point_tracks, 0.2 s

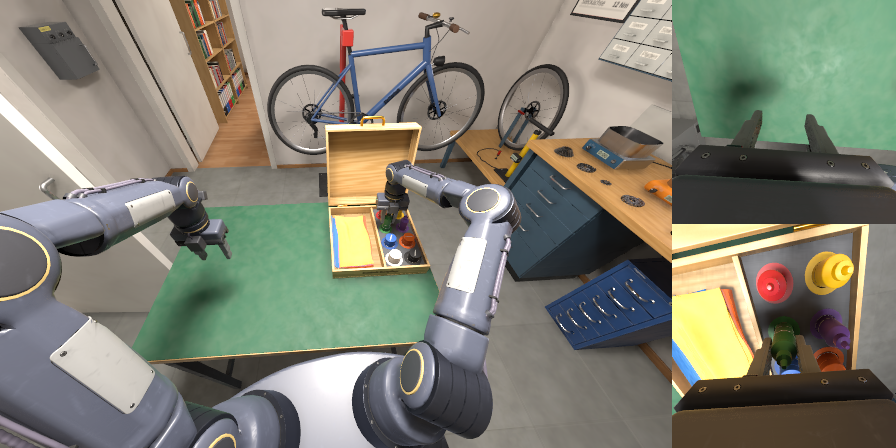R 204 -17 885, 0 67 75, 100 2 -2, 31. L -336 86 627, -1 67 74, 100 -4 5, 58. Base. Head -12 48. Camera 1597, 0 -67 -74
0: (392.4, 195.6, 0.795)
1: (380.2, 218.5, 0.885)
2: (393.1, 218.7, 0.884)
10: (195.2, 225.3, 0.538)
11: (229.0, 253.0, 0.629)
12: (200.6, 254.3, 0.626)
base: (0.000, 0.000, 0.000)
head: (-0.207, 0.838)

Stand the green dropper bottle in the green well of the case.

0: (391.9, 197.8, 0.803)
1: (380.2, 220.3, 0.893)
2: (392.4, 220.5, 0.892)
10: (195.1, 225.3, 0.538)
11: (229.0, 252.9, 0.629)
12: (200.6, 254.3, 0.626)
